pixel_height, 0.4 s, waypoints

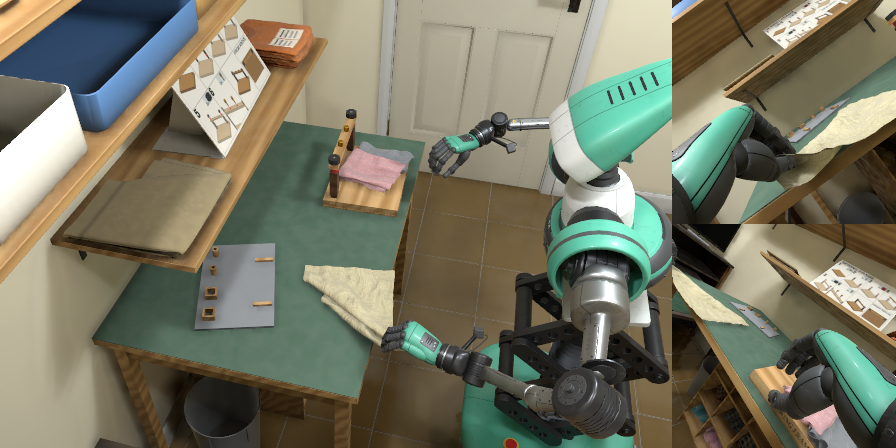R 319 1162 1501, -52 82 -26, -73 -58 -37, 29, tips 15 25 124, 21 69 125, 4 69 125, -12 70 122, -27 71 109. L 135 1229 942, -67 64 37, 56 77 -32, 0, tips 14 -39 125, 20 -51 126, 4 -47 126, -13 -47 122, -28 -49 109. Base. Camera 1286, 0 67 74, 100 0 0

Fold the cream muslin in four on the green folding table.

R441171123500500500501t500500500i500500500m500500500r500500500l500500500 L389336058500500500500t504476490i499513495m500505497r500499500l500500500 B500512500
